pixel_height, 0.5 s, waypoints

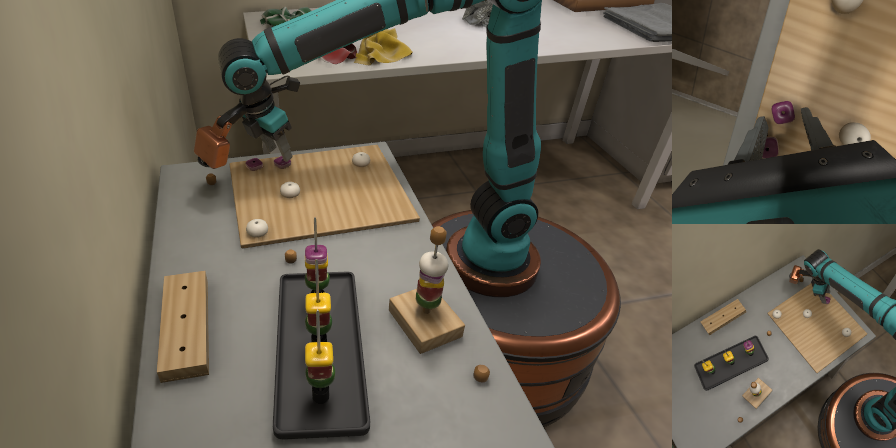R -130 604 1017, 23 95 21, 69 0 -73, 48. Camera 660, 0 63 78, 100 0 0

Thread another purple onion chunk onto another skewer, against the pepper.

R279160027
